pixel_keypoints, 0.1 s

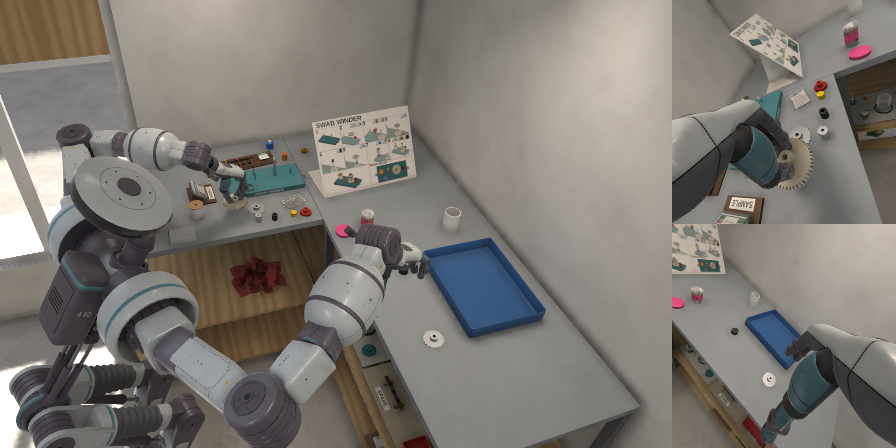R 163 153 1466, -4 75 66, 78 -39 49, 119, tips 21 -14 152, 30 130 154, 6 130 155. L -379 -102 2071, -4 75 66, -73 43 -54, 19, tips 21 -37 153, 34 -78 155, 9 -75 154. Base. Camera 1387, 4 -75 -66

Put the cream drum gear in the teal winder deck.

R566536500 L404401506403442509409438505t501489497i499507498m500506498 B500500500
